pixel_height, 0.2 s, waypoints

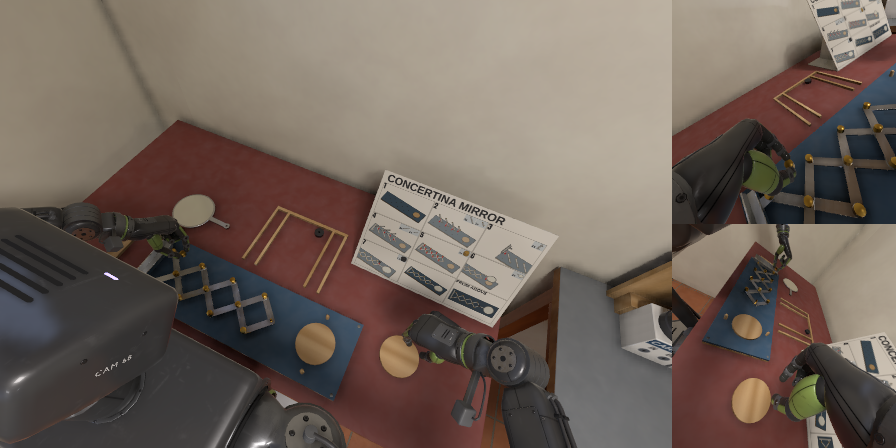R 208 677 136, 0 100 0, -72 0 69, 10, tips 15 29 125, 15 64 125, 7 43 74, -10 40 66, -21 39 59. L -365 749 387, 27 94 -20, -67 4 -74, 3, tips 16 -33 124, 16 -58 125, 6 -45 63, -10 -43 56, -22 -42 51. Base. Camera 838, 5 84 54, 100 -6 0

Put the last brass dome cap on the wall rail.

R416348162500500500501t500500500i500500500m500501499r500500499l501499498 L160259088499499499498t501492498i501507498m500500501r500500500l500500500 B500500500
